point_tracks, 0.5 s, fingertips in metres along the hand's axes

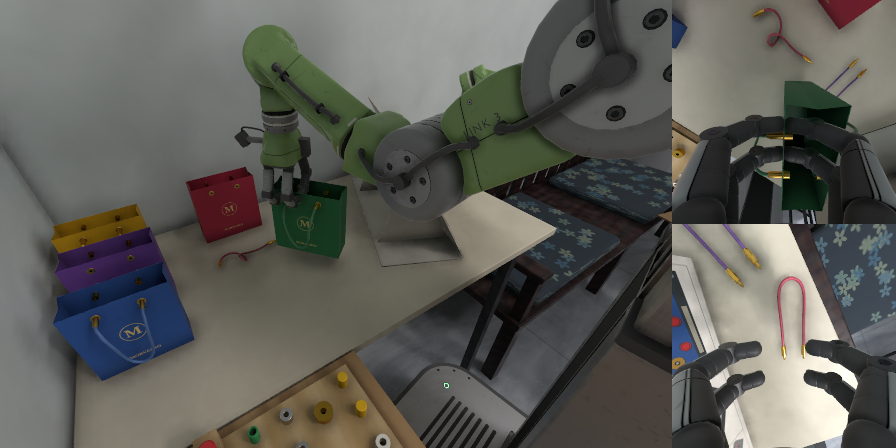R 358 -149 960, 1 81 59, 100 -5 4, 42, tips 18 -29 130, 18 29 130, -18 29 130, -18 -29 130. L -90 -45 636, 2 80 60, 29 -58 76, 0, tips 18 7 130, 18 -6 130, -18 -6 131, -18 7 131. Base. Camera 509, -2 -81 -59
0: (463.4, 134.3, 0.890)
1: (444.3, 173.7, 0.959)
2: (464.7, 172.8, 0.962)
3 thumb: (0.018, -0.029, 0.130)
4 index: (0.018, 0.029, 0.130)
5 middle: (-0.018, 0.029, 0.130)
6 ring: (-0.018, -0.029, 0.130)
10: (282.4, 142.7, 0.564)
11: (291.4, 197.5, 0.644)
12: (287.4, 202.8, 0.628)
13 thumb: (0.018, 0.007, 0.130)
14 index: (0.018, -0.006, 0.130)
15 middle: (-0.018, -0.006, 0.131)
16 ring: (-0.018, 0.007, 0.131)
base: (0.000, 0.000, 0.000)

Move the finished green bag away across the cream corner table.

0: (462.1, 143.5, 0.904)
1: (443.2, 181.6, 0.974)
2: (463.6, 180.7, 0.976)
3 thumb: (0.018, -0.028, 0.131)
4 index: (0.018, 0.030, 0.130)
6 ring: (-0.018, -0.030, 0.131)
10: (248.5, 184.1, 0.448)
11: (261.5, 245.1, 0.527)
12: (261.3, 253.1, 0.512)
13 thumb: (0.018, 0.000, 0.125)
14 index: (0.018, 0.007, 0.122)
15 middle: (-0.018, 0.009, 0.122)
16 ring: (-0.018, -0.008, 0.122)
